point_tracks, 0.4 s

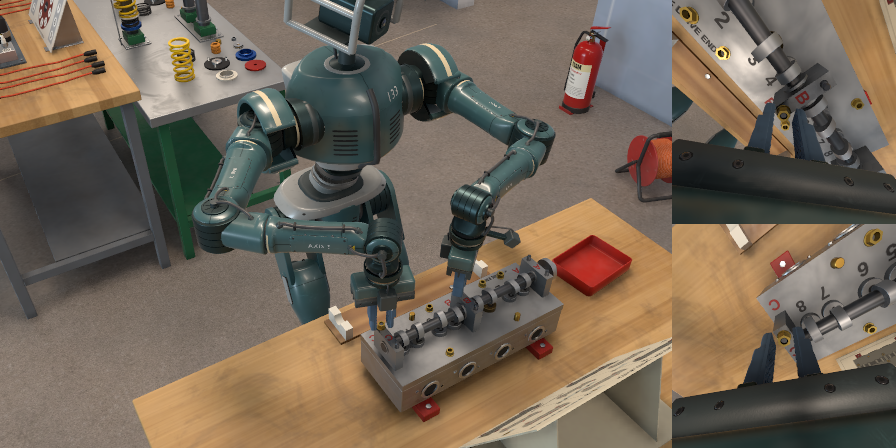R 87 187 1304, 2 76 64, 98 -14 13, 22. L 250 124 1373, 1 77 64, -33 61 -72, 22. Base. Camera 1162, -2 -77 -64
0: (381.8, 275.8, 1.227)
1: (369.7, 322.2, 1.302)
2: (391.0, 318.8, 1.307)
10: (465.3, 240.0, 1.296)
11: (456.7, 291.7, 1.358)
12: (460.8, 277.6, 1.388)
base: (0.000, 0.000, 0.000)

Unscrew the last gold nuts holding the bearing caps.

0: (382.1, 275.9, 1.227)
1: (371.7, 315.5, 1.315)
2: (389.5, 325.7, 1.294)
10: (465.0, 240.6, 1.297)
11: (449.3, 287.7, 1.368)
12: (467.7, 282.2, 1.380)
